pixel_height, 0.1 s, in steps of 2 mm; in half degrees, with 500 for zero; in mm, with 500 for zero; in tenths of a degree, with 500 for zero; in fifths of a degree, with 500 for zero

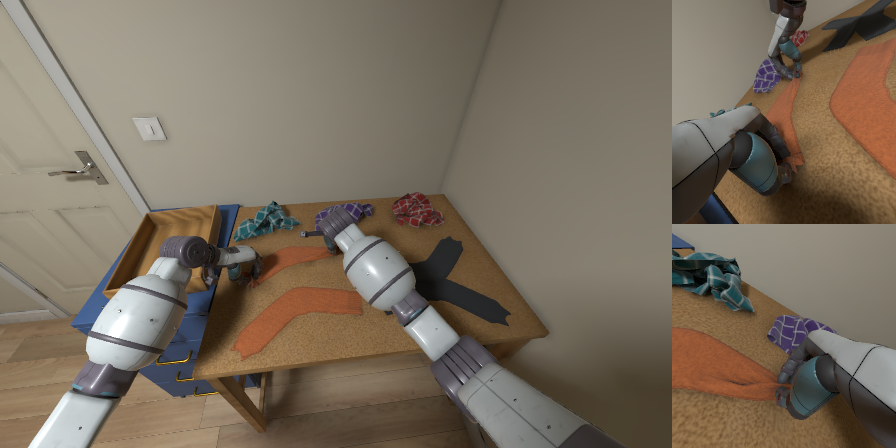R -11 687 643, 0 100 1, 3 -1 100, 9, tips 23 49 149, 30 74 152, 6 81 153. L -288 687 510, 0 100 2, -62 2 -78, 10, tips 23 -49 148, 30 -76 152, 6 -82 152. Base. Head -6 41. Camera 1505, 0 66 75, 100 0 0

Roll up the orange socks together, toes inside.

R332249407500500500503t499495502i500501501m500498500 L248278407500500500505t499507503i500499501m500502500 B500500500
